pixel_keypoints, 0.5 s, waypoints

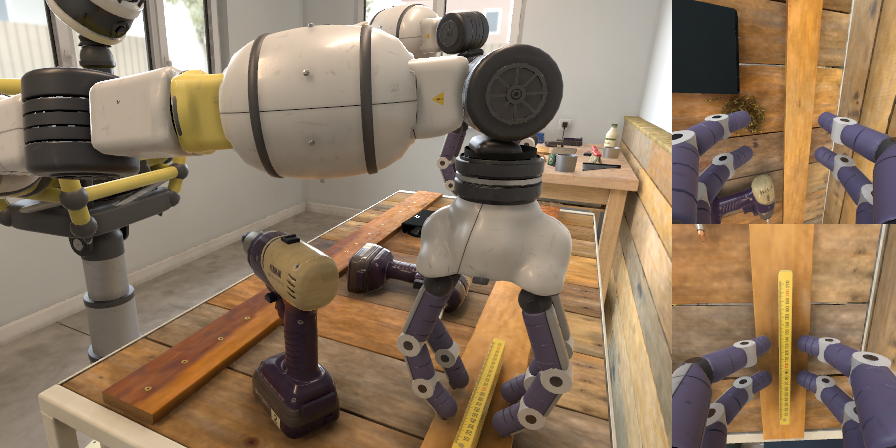R 169 198 529, 2 96 29, 89 11 -45, 37, tips 29 -31 234, 29 32 234, -29 32 234, -29 -32 234. L 356 -91 1027, 25 96 16, 85 -14 -51, 99, tips 29 62 234, 29 -62 234, -29 -62 235, -29 62 235. Camera 1289, 1 -96 -30

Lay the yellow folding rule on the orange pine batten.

R651579489621713488668730491t500500500i500499500m500499501r500501500 L644361500684432498627446502t500500500i500500500m500499500r500501500
